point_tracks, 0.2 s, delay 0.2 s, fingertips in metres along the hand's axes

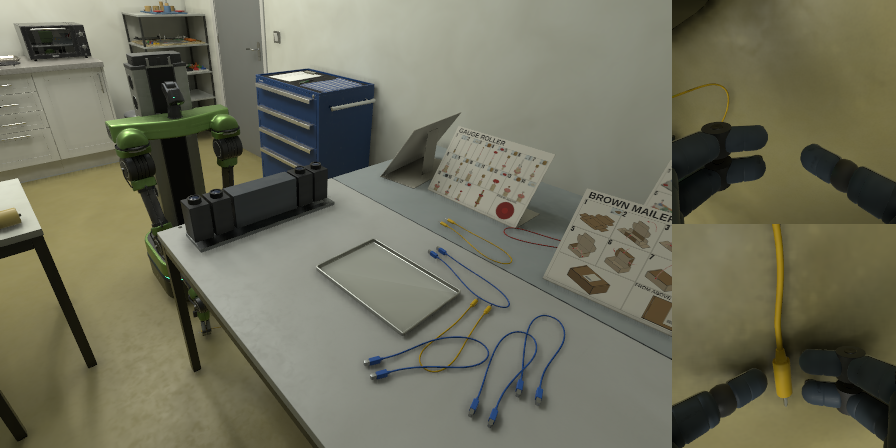R -651 532 1947, -5 91 42, 48 39 -78, 21, tips 0 -20 129, 12 18 130, -12 19 130. L -358 170 2099, -14 93 33, 97 6 22, 22, tips 0 20 130, 12 -19 130, -12 -19 130. Base. Camera 1479, 3 -86 -51
0: (202.0, 310.3, 1.896)
1: (203.2, 327.4, 1.963)
2: (205.1, 332.4, 1.931)
3 thumb: (0.000, -0.020, 0.129)
4 index: (0.012, 0.018, 0.130)
5 middle: (-0.012, 0.019, 0.130)
10: (270.0, 234.1, 2.059)
11: (272.1, 254.9, 2.104)
12: (264.2, 254.6, 2.095)
13 thumb: (0.000, 0.020, 0.130)
14 index: (0.012, -0.019, 0.130)
15 middle: (-0.012, -0.019, 0.130)
base: (0.000, 0.000, 0.000)

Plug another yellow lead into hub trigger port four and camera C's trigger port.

0: (202.0, 311.1, 1.901)
1: (203.3, 328.3, 1.967)
2: (205.2, 333.3, 1.935)
3 thumb: (0.000, -0.019, 0.129)
10: (270.0, 234.1, 2.059)
11: (272.1, 255.0, 2.104)
12: (264.2, 254.6, 2.095)
13 thumb: (0.000, 0.019, 0.130)
14 index: (0.012, -0.019, 0.131)
15 middle: (-0.012, -0.019, 0.131)
